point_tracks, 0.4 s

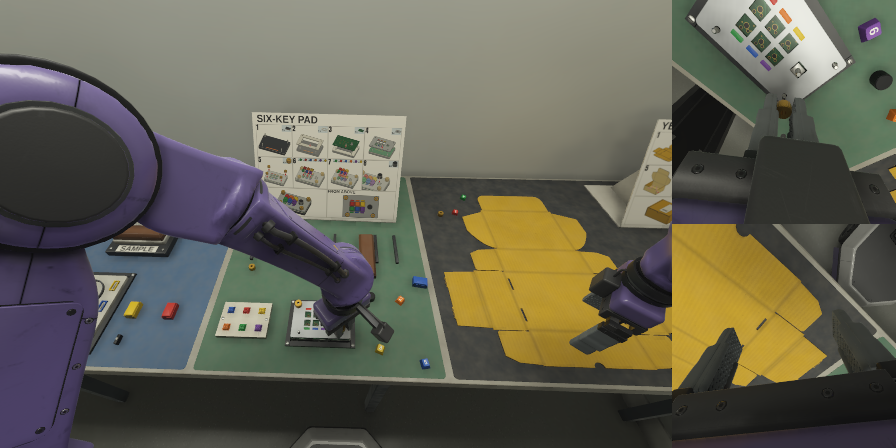R 446 172 493, 0 66 75, -66 56 -50, 94. L 11 211 579, 0 66 75, 81 -44 38, 16. Base. Camera 637, 0 -66 -75
0: (644.9, 287.2, 0.404)
1: (594.7, 298.3, 0.522)
2: (581.6, 346.3, 0.465)
10: (341.4, 298.7, 0.488)
11: (347.4, 320.3, 0.586)
12: (333.4, 330.4, 0.572)
base: (0.000, 0.000, 0.000)

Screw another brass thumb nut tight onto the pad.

0: (644.7, 287.1, 0.404)
1: (594.4, 298.2, 0.522)
2: (581.3, 346.2, 0.465)
10: (342.0, 300.7, 0.491)
11: (346.9, 322.7, 0.587)
12: (335.3, 331.1, 0.576)
